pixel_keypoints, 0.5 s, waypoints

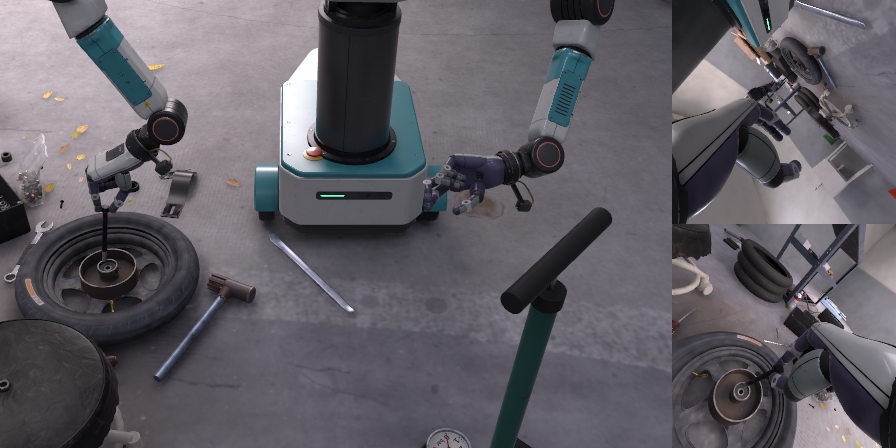R -450 -37 1554, -21 77 61, -95 -2 -30, 0, tips 19 36 122, 19 62 122, 7 33 70, -8 29 64, -17 31 57. L 194 -34 1429, -53 55 -64, 84 26 -47, 40, tips 15 -20 122, 24 -75 123, 6 -75 123, -8 -31 78, -18 -32 70. Camera 1216, 4 -76 -65

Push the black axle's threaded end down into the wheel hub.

R274400503278475503265475502t502521490i501479493m500499500r500500499l501500501 L634420500622477499590464501t500500500i500500500m500500500r500500500l500500501
